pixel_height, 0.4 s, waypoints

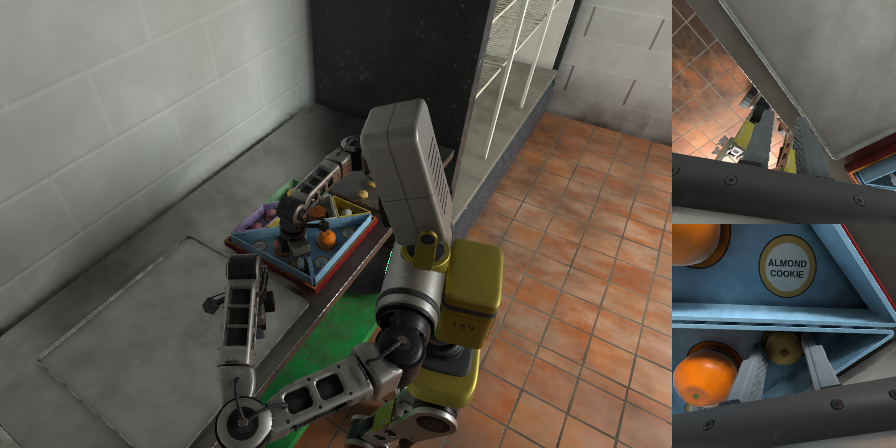R -127 1005 856, 0 100 0, 44 0 -90, 36. L -188 900 573, 0 100 0, -14 0 99, 22. Base. Camera 1031, -1 70 71, 100 1 0

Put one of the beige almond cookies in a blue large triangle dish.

R296262027500500500515 B500500500
